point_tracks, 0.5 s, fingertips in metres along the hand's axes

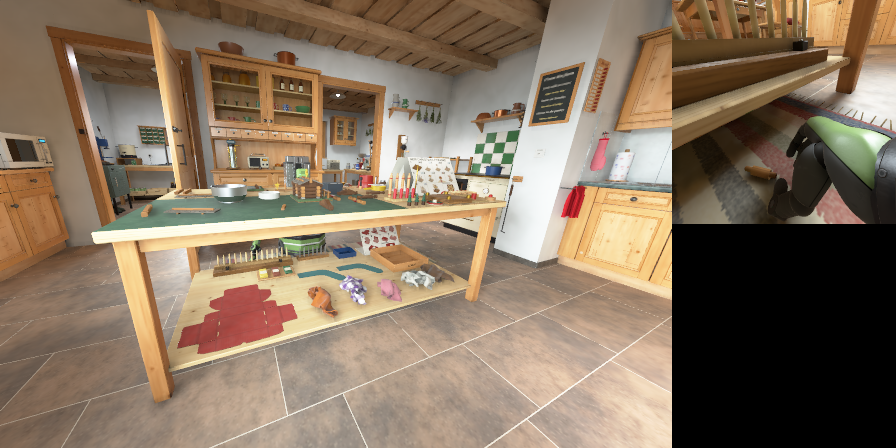R -726 421 1986, 43 89 -12, -65 22 -73, 21, tips 17 22 106, 17 72 107, 6 43 74, -10 41 66. Base. Camera 988, 2 -96 -27
0: (247.9, 258.2, 2.000)
1: (255.2, 269.7, 2.000)
2: (251.0, 271.4, 1.971)
3 thumb: (0.017, 0.022, 0.106)
4 index: (0.017, 0.072, 0.107)
5 middle: (0.006, 0.043, 0.074)
6 ring: (-0.010, 0.041, 0.066)
base: (0.000, 0.000, 0.000)

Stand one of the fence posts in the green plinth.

0: (250.0, 260.4, 1.992)
1: (257.2, 272.0, 1.991)
2: (253.0, 273.7, 1.960)
5 middle: (0.006, 0.043, 0.075)
